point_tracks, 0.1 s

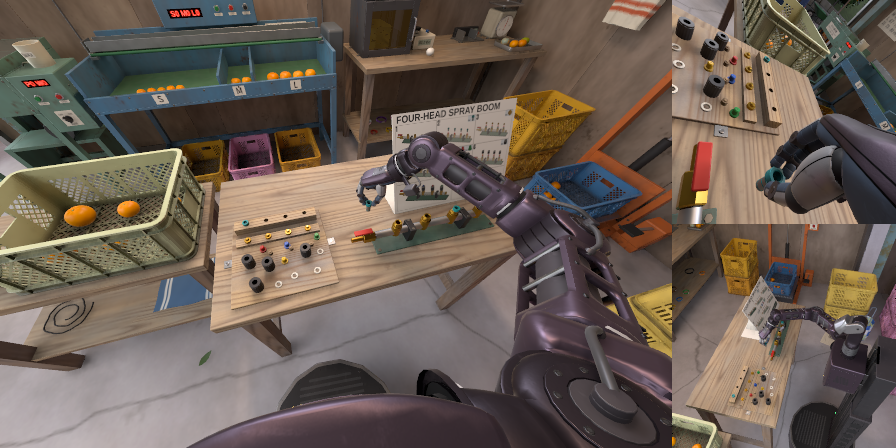R 91 -61 606, 0 61 79, -93 -30 23, 11, tips 13 28 104, 20 52 105, 5 51 106, -8 35 47, -18 34 43. Base. Head -9 52. Camera 567, 0 -61 -79
0: (375.0, 164.1, 0.511)
1: (374.3, 202.1, 0.602)
2: (363.2, 198.9, 0.609)
3: (0.013, 0.028, 0.104)
4: (0.020, 0.052, 0.105)
5: (0.005, 0.051, 0.106)
6: (-0.008, 0.035, 0.047)
7: (-0.018, 0.034, 0.043)
base: (0.000, 0.000, 0.000)
head: (-0.160, 0.909)

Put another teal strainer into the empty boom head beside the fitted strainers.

0: (399.1, 163.2, 0.506)
1: (392.9, 201.2, 0.598)
2: (385.5, 199.2, 0.603)
3: (0.014, 0.043, 0.099)
4: (0.019, 0.044, 0.102)
5: (0.005, 0.043, 0.102)
7: (-0.018, 0.035, 0.042)
